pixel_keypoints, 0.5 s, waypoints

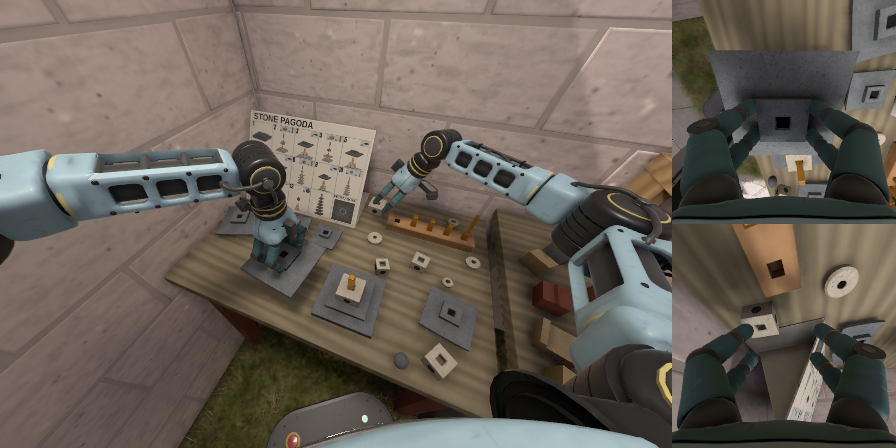R 156 -78 686, -37 45 81, -59 56 -58, 62, tips 19 -39 131, 19 39 131, -19 39 131, -19 -39 131. L -118 65 505, 0 67 74, 50 -64 59, 49, tips 19 32 131, 19 -34 131, -19 -34 131, -19 32 131. Base. Camera 1252, 0 -68 -74

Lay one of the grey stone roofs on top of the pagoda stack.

R567423602547445587538469582t500500499i500500500m500501500r500500500 L514491360515537384507569388t500477494i500535489m500534488r500466488 B500500500
